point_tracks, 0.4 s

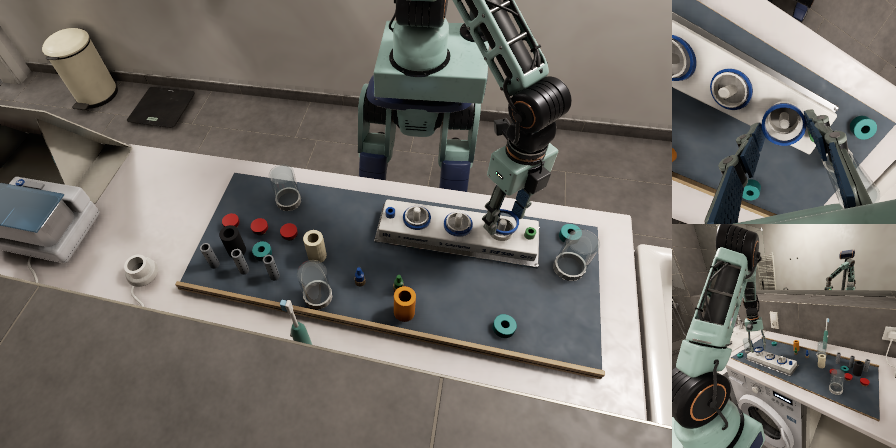R 332 -15 970, 9 58 81, 86 -45 23, 58. Base. Camera 914, -9 -58 -81
0: (516.7, 174.7, 0.873)
1: (488.6, 224.3, 0.961)
2: (519.8, 206.6, 0.978)
base: (0.000, 0.000, 0.000)

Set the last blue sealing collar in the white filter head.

0: (516.4, 178.6, 0.880)
1: (489.5, 226.8, 0.968)
2: (518.5, 210.3, 0.985)
